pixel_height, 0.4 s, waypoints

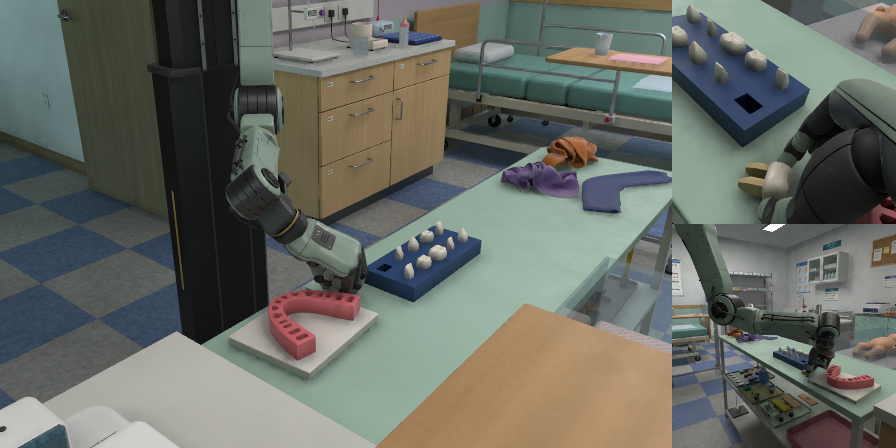R 8 583 1019, 7 93 37, 97 2 -26, 17, tips 19 31 148, 20 81 150, 8 52 79, -13 50 71. Camera 605, 0 41 91, 100 0 0

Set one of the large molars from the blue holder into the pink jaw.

R339277034500501500485t501508499i501492498m500501497r500501497
